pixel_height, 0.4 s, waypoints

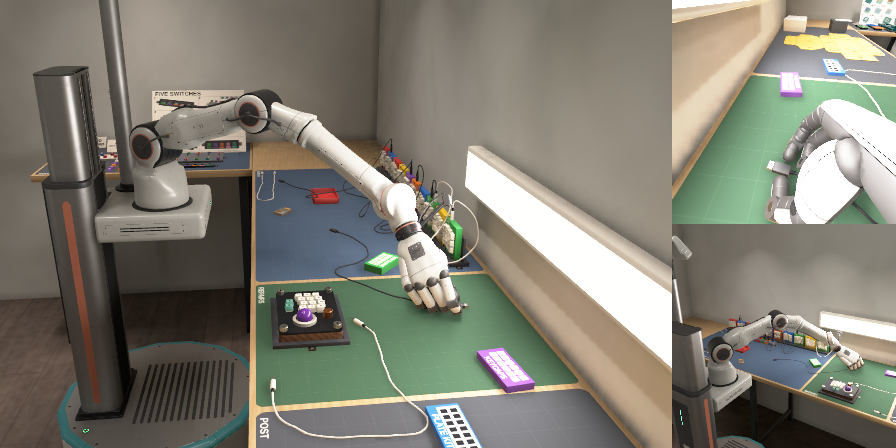R 285 660 1228, 52 85 -4, -7 0 -100, 12, tips 25 42 155, 25 90 156, 9 61 105, -14 57 94, -30 56 85. Base. Camera 659, 0 35 94, 100 -1 0

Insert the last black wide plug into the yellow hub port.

R457307000500500500491t500505500i501492500m500500500r500500500l500500500
